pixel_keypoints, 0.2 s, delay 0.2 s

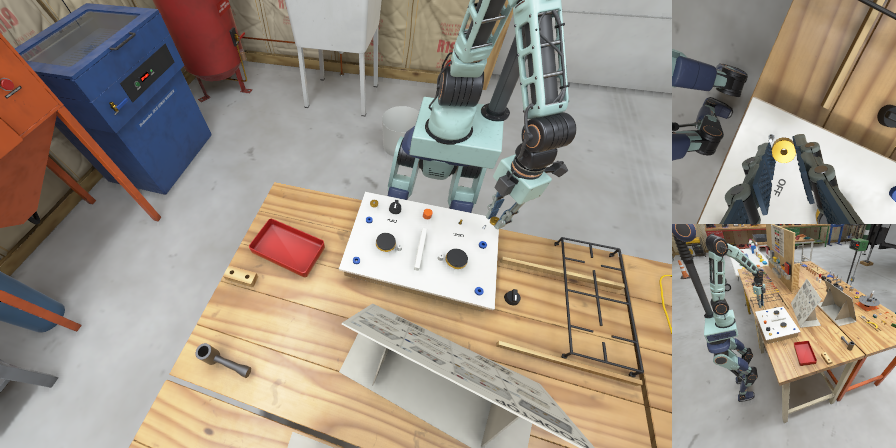R 424 -18 855, 7 56 83, 38 75 -54, 24. Base. Camera 1717, -6 -56 -82

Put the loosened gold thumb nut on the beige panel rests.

R698473453677507456677524461 B500500500
